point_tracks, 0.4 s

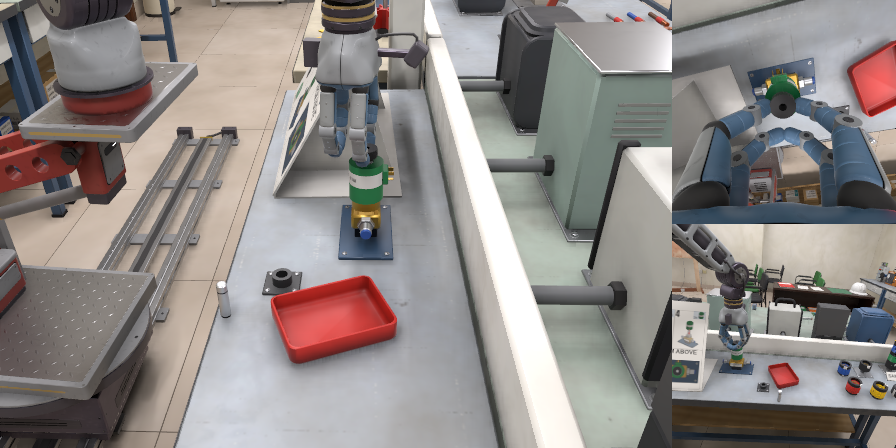R 18 -96 767, 3 84 54, -22 53 -82, 22, tips 18 -20 146, 18 18 146, -18 6 142, -18 -6 142. Base. Camera 463, -2 -84 -54
0: (348.0, 51.7, 0.703)
1: (352.9, 139.8, 0.784)
2: (346.4, 154.1, 0.750)
3: (0.018, -0.020, 0.146)
4: (0.018, 0.018, 0.146)
5: (-0.018, 0.006, 0.142)
6: (-0.018, -0.006, 0.142)
base: (0.000, 0.000, 0.000)

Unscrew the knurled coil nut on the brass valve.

0: (352.4, 55.6, 0.690)
1: (346.4, 148.3, 0.764)
2: (360.6, 155.6, 0.746)
3: (0.018, -0.005, 0.141)
4: (0.018, -0.004, 0.138)
5: (-0.018, 0.000, 0.139)
6: (-0.018, 0.000, 0.139)
